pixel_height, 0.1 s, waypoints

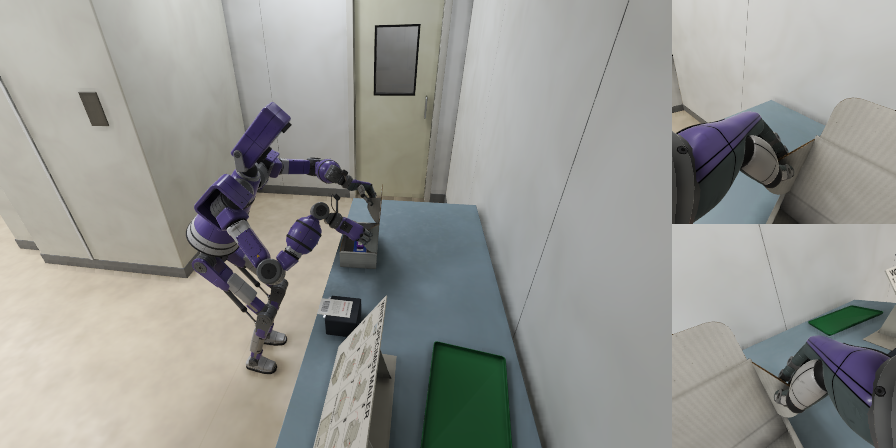R 96 811 1176, 59 68 43, 59 0 -80, 0, tips 15 37 123, 21 54 125, 4 52 124, -13 52 121. L 138 811 1439, 43 68 -59, -81 1 -58, 0, tips 15 -38 124, 20 -54 125, 4 -52 125, -12 -52 121. Base. Camera 995, -2 54 84, 100 4 0

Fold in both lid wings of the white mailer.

R366233184500504499499t499499500i500498499m500501500r500502501 L371202184498496500499t499501500i500501499m500498500r500497501 B500499500
